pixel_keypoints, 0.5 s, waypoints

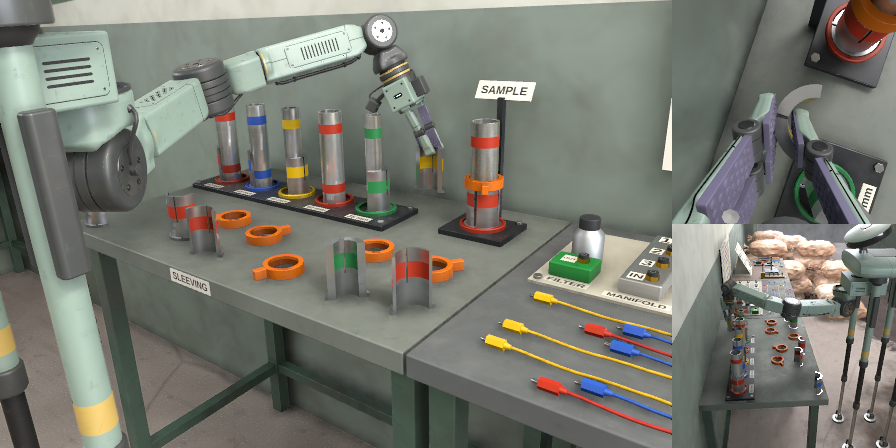R 191 -160 1248, 45 88 15, -37 34 -86, 12. Base. Camera 412, -5 -94 -34

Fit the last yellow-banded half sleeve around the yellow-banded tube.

R551272471574356439566358454 B500500500
